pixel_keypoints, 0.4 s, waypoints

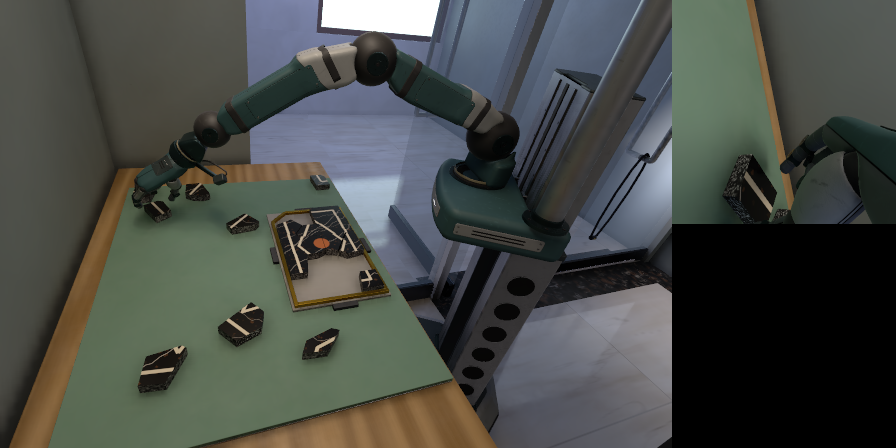R -424 -56 826, -41 48 77, -77 27 -58, 37, tips 15 11 124, 15 83 126, 6 43 74. Base. Camera 515, 11 -82 -56

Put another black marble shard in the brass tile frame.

R322423501332461500309470504t500500500i500500500m500500499 B500500500
